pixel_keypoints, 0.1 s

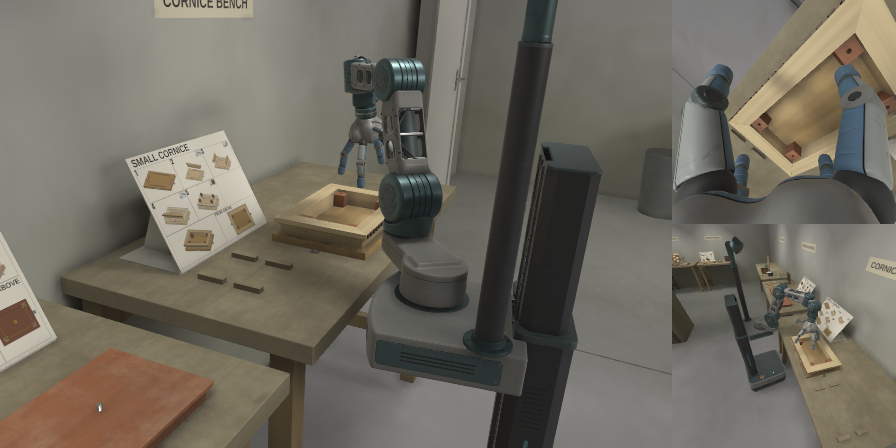R 102 -153 1746, 11 90 42, -92 -6 38, 160, tips 0 -94 157, 93 0 158, 0 93 157, -94 0 157. Base. Camera 642, 5 -94 -34

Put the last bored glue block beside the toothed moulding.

R531352469561420468500411464t500501500i500500500m500500500r500500500 B500500500
